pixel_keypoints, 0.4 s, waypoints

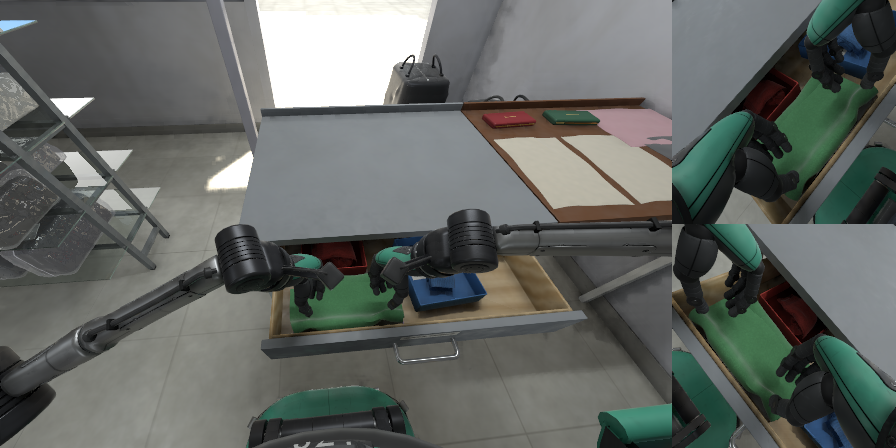R 97 141 467, -4 85 52, -46 -48 75, 25, tips 15 27 124, 21 66 125, 4 67 125, -13 67 122, -28 69 109. L -45 151 460, 9 84 53, -30 53 -79, 25, tips 15 -27 124, 21 -67 125, 4 -66 126, -12 -66 122, -28 -69 109. Base. Head -5 42. Camera 1267, 1 -63 -78

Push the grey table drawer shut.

R559534492554617499542597490t500499500i500500500m500500500r500500500l500500500 L465545491471630494480602494t500500500i500500500m500500500r500500500l500501500 B422500501 E500500
